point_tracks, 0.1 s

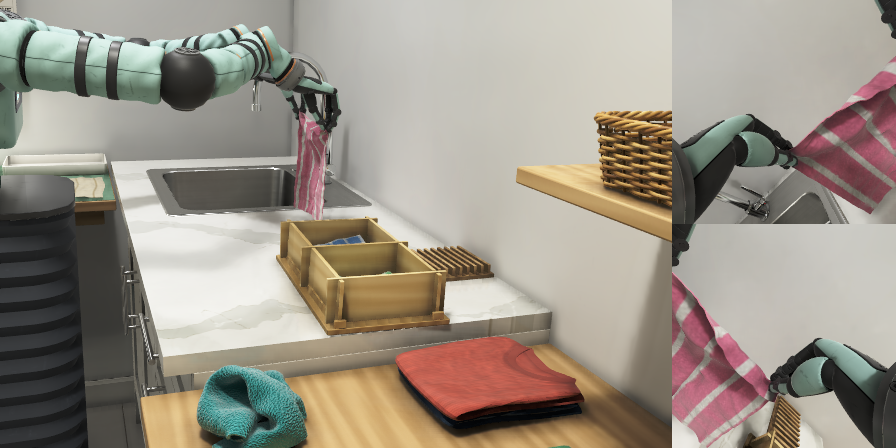R -19 -197 1456, 21 91 35, 92 -30 25, 0, tips 14 34 106, 19 44 106, 4 40 106. L -84 -247 1633, 20 92 34, -92 30 -25, 0, tips 14 -37 105, 19 -46 106, 4 -39 104. Base. Camera 443, 3 -96 -27
0: (312.6, 65.7, 1.414)
1: (321.1, 126.3, 1.453)
2: (330.3, 123.6, 1.458)
3: (0.014, 0.034, 0.106)
4: (0.019, 0.044, 0.106)
5: (0.004, 0.040, 0.106)
10: (285.7, 59.9, 1.592)
11: (293.6, 114.1, 1.630)
12: (301.9, 111.8, 1.635)
13: (0.014, -0.037, 0.105)
14: (0.019, -0.046, 0.106)
15: (0.004, -0.039, 0.104)
base: (0.000, 0.000, 0.000)

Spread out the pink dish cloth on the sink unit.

0: (307.8, 75.5, 1.415)
1: (316.5, 135.8, 1.454)
2: (325.7, 133.0, 1.459)
3: (0.013, 0.048, 0.101)
4: (0.017, 0.035, 0.103)
5: (0.004, 0.035, 0.103)
10: (281.4, 68.6, 1.594)
11: (289.4, 122.6, 1.632)
12: (297.8, 120.2, 1.637)
13: (0.014, -0.051, 0.100)
14: (0.017, -0.035, 0.102)
15: (0.004, -0.037, 0.104)
